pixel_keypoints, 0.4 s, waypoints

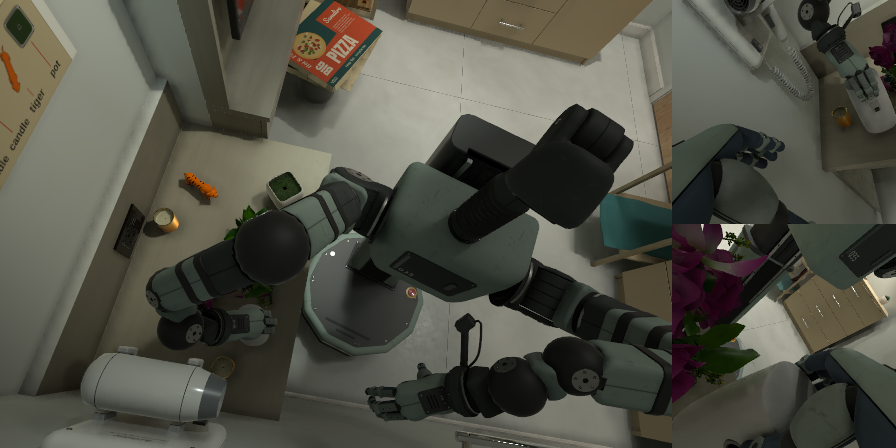R -181 207 785, -14 33 93, 98 -8 17, 59, tips 14 4 105, 18 76 106, 4 75 105, -11 72 102. L 102 262 620, -22 18 96, 90 -35 27, 81, tips 13 10 103, 18 -89 104, 3 -89 105, -11 -90 102. Base. Camera 1007, 14 -34 -93

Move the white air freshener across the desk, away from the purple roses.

R356631371354633398386649384t500527496i500486500m500491499r501496500 L592761500585711500534752500 B500500500
